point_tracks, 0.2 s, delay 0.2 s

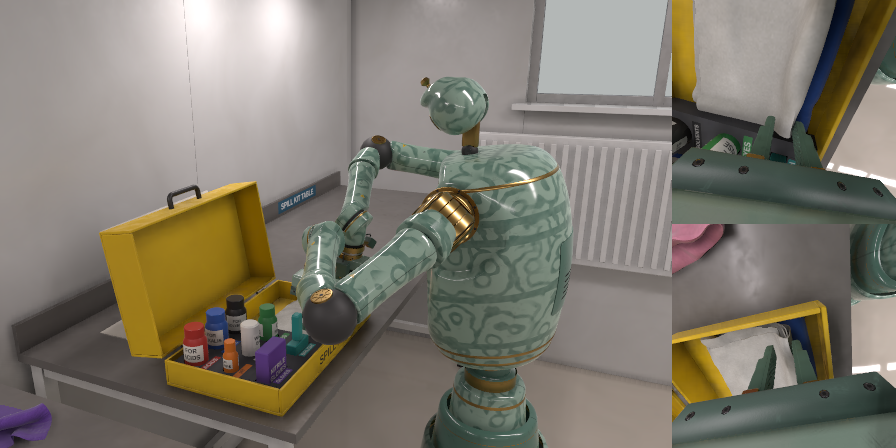R 18 187 1448, -12 93 34, 90 25 -36, 23. L -51 231 1311, -12 93 34, 90 24 -35, 26. Base. Camera 667, -1 -96 -30
0: (348.2, 253.9, 1.407)
1: (334.4, 295.4, 1.456)
2: (350.1, 300.5, 1.440)
10: (318.1, 277.2, 1.271)
11: (321.6, 328.4, 1.303)
12: (303.5, 322.2, 1.320)
base: (0.000, 0.000, 0.000)

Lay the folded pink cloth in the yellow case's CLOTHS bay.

0: (344.9, 239.4, 1.400)
1: (333.7, 283.0, 1.447)
2: (350.9, 287.0, 1.429)
10: (314.1, 261.5, 1.263)
11: (322.1, 313.8, 1.291)
12: (302.4, 308.8, 1.310)
